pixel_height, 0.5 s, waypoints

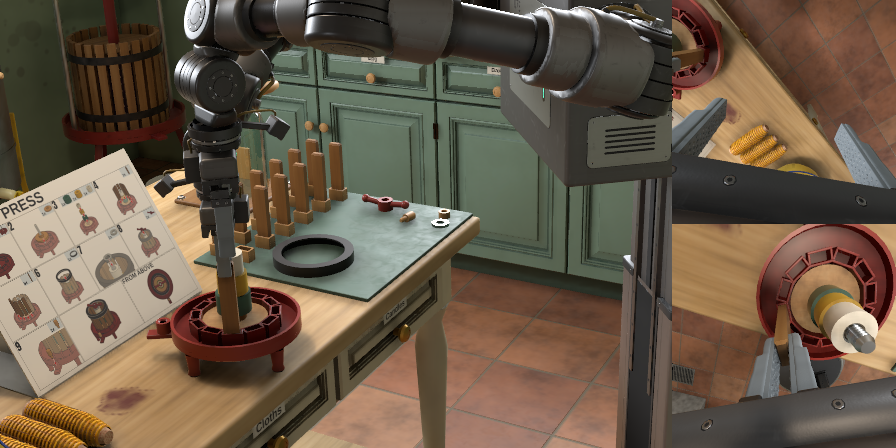R -217 728 1581, -1 100 0, -1 0 100, 11. L -184 585 1389, 0 100 0, 12 0 -99, 110. Base. Camera 916, -2 39 92, 100 6 0

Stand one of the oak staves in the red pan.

R225276171500500500523 L225229331 B500500500
